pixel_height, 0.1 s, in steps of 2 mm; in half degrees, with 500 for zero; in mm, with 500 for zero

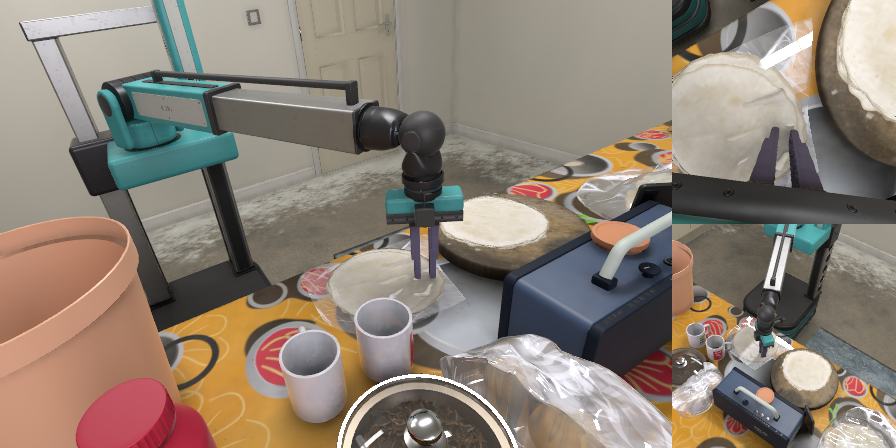R 112 474 614, 1 100 0, 99 -1 -13, 16. Camera 1246, -6 50 87, 99 12 0

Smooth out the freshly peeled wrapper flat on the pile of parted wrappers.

R423270385
